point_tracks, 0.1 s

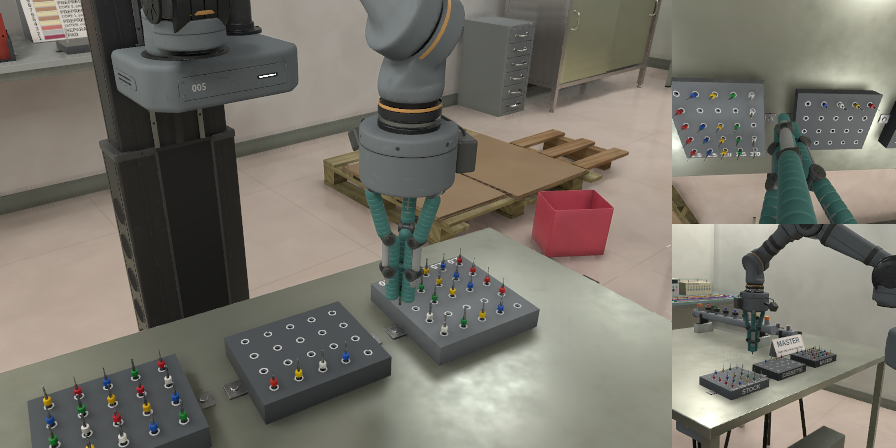R 76 75 690, 1 88 47, -29 45 -85, 6. Camera 484, -1 -89 -46
0: (404.6, 193.5, 0.634)
1: (402.2, 281.2, 0.701)
2: (397.9, 293.1, 0.679)

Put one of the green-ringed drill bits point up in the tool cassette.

0: (380.9, 208.6, 0.620)
1: (379.9, 298.0, 0.685)
2: (375.9, 307.9, 0.668)
